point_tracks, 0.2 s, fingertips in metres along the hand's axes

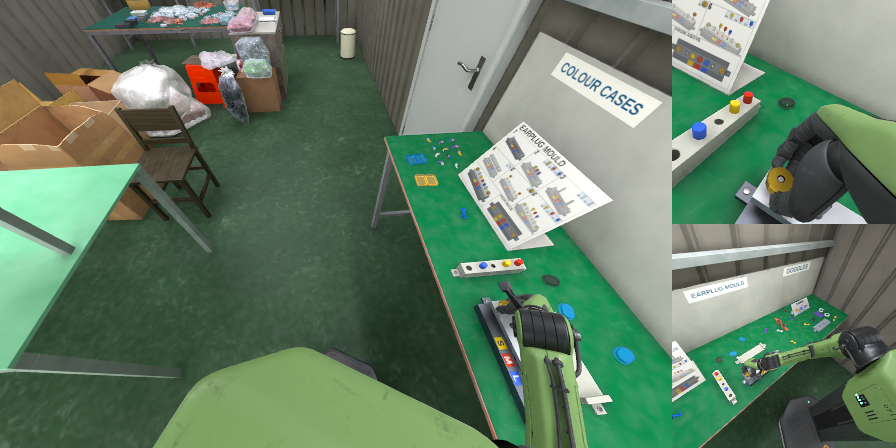R 458 219 599, -3 34 94, 97 -22 11, 23, tips 12 28 124, 24 66 127, 6 66 124, -10 43 56. Base. Camera 691, 0 -58 -81
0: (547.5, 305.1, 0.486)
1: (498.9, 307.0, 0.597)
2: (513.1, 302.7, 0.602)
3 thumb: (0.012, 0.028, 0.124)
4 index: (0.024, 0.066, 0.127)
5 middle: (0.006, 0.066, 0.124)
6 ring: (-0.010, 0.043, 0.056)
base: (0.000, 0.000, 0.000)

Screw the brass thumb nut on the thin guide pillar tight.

0: (547.7, 305.5, 0.486)
1: (498.6, 307.3, 0.597)
2: (514.0, 302.7, 0.602)
3 thumb: (0.012, 0.025, 0.124)
4 index: (0.025, 0.068, 0.126)
5 middle: (0.006, 0.068, 0.124)
